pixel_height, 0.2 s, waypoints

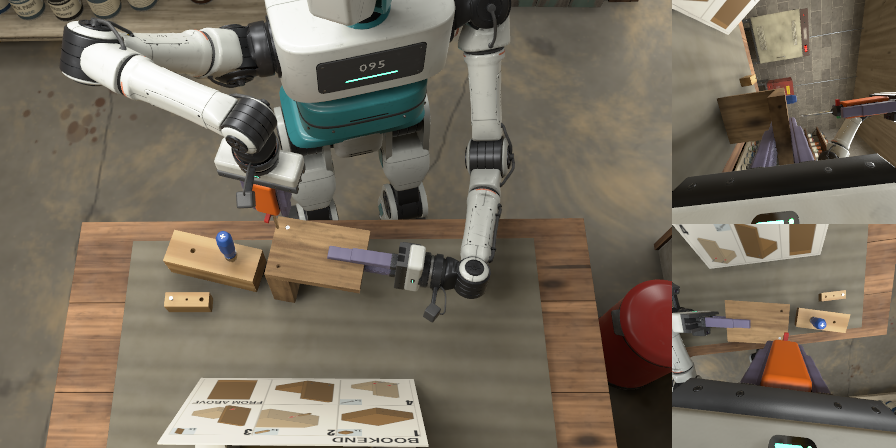R -147 1086 507, 0 100 0, -96 0 27, 42. L -43 1238 467, -98 1 18, -1 -100 0, 20. Base. Camera 1401, -3 92 40, 100 3 0

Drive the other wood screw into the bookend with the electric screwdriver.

R201254282499500500490 L334255163500501501480 B500500500
